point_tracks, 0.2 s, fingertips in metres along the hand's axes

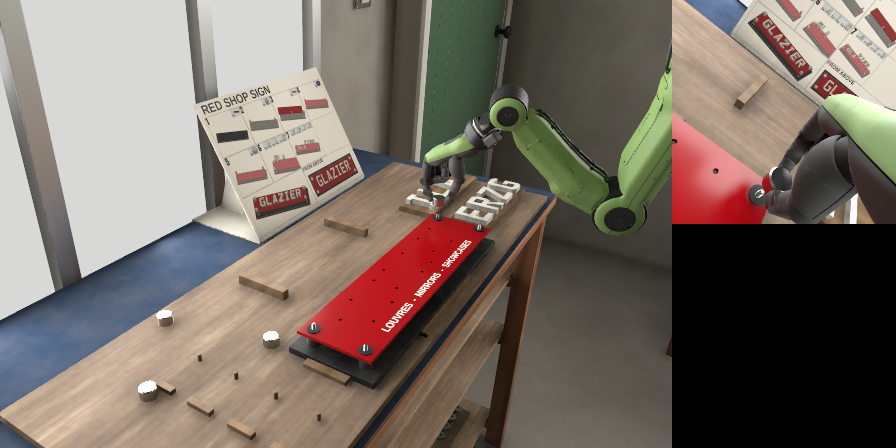R 208 -53 1174, -1 89 45, -88 -23 42, 9, tips 15 31 124, 15 64 125, 7 45 63, -10 42 56. Base. Camera 579, 1 -89 -45
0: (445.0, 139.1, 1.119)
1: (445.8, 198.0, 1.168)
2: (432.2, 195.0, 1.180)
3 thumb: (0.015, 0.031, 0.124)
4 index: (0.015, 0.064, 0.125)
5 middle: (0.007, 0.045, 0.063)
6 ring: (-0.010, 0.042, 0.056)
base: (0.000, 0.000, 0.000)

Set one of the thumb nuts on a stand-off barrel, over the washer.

0: (444.7, 139.7, 1.119)
1: (443.8, 198.1, 1.169)
2: (434.3, 196.1, 1.178)
3 thumb: (0.016, 0.041, 0.121)
4 index: (0.017, 0.053, 0.122)
6 ring: (-0.010, 0.042, 0.057)
